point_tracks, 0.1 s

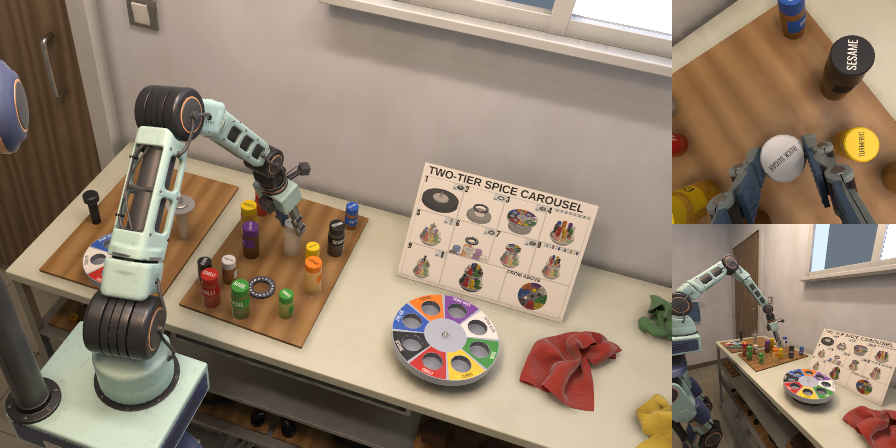R -111 0 1737, 16 51 85, 76 48 -43, 40. Base. Camera 1302, 6 -73 -68
0: (279.7, 197.4, 1.636)
1: (282.1, 217.5, 1.750)
2: (299.5, 228.8, 1.725)
base: (0.000, 0.000, 0.000)

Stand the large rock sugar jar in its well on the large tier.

0: (279.8, 193.0, 1.626)
1: (283.3, 214.1, 1.739)
2: (298.5, 224.0, 1.717)
